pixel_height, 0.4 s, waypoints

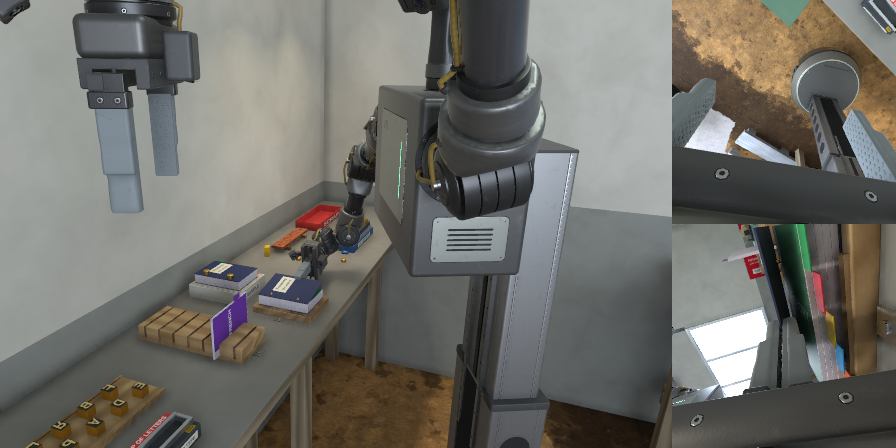R -98 597 1307, -35 19 -92, 7 98 18, 1. L -153 94 402, 0 100 0, -8 0 100, 110. Base. Camera 668, 0 31 95, 100 -2 0

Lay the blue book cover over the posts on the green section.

R298277069500500500512 L148176573 B500500500
